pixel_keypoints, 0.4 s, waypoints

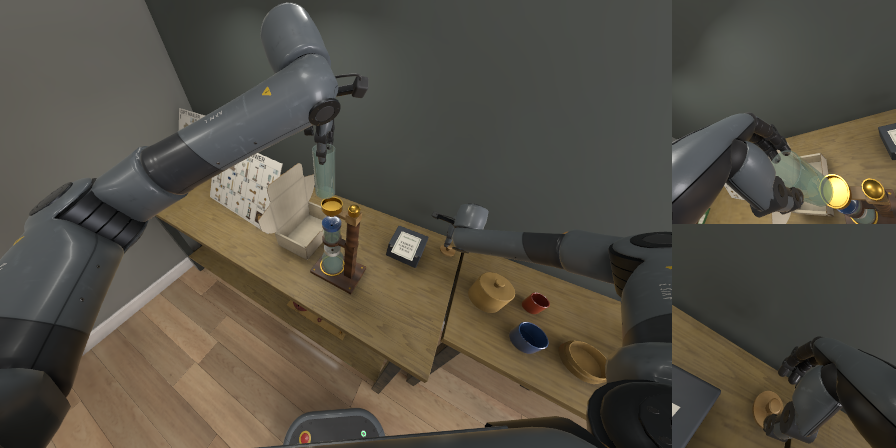R 425 51 835, -1 70 72, 59 -57 57, 53, tips 17 12 123, 27 81 124, 6 81 125, -13 40 66. L -27 -166 502, 0 69 73, -8 72 -69, 44, tips 17 -15 124, 26 -76 125, 6 -76 125, -13 -42 57. Base. Head -4 46. Camera 1495, 0 -70 -72

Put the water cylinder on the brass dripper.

R626484500609526504615511496t500500500i500499500m500500499r500501500 L493318529493411536495394513t501482497i499509499m500510498r500501500 B500500500
